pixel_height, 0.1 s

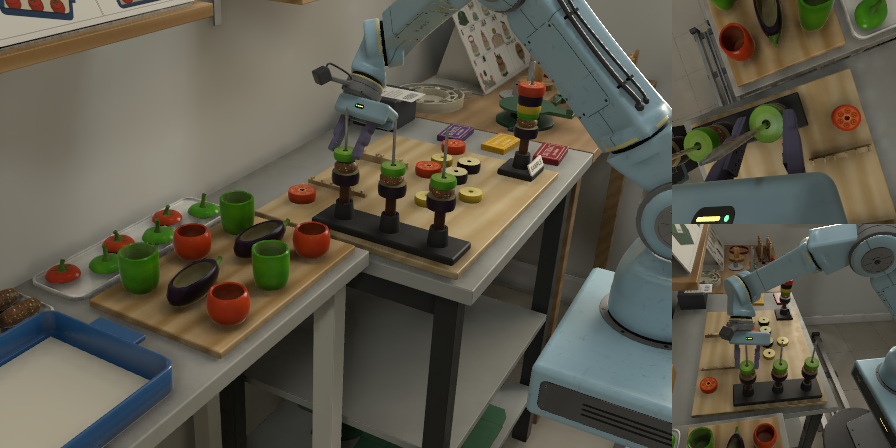R 13 483 1270, -39 79 -46, -76 0 65, 38. Camera 636, 1 45 90, 100 -2 0

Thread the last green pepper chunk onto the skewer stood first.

R337146151500500500510
